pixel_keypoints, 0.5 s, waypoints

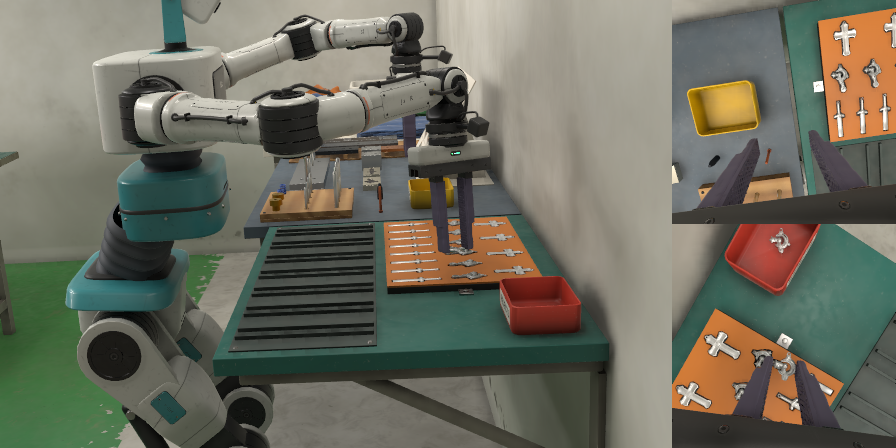R 199 32 1420, 9 98 16, -94 14 -32, 32. L 163 -167 1876, 6 96 26, -4 26 -96, 70. Base. Camera 1291, -6 -96 -26

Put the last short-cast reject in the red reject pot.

R688441403709554404686563399 L570303500 B500500500
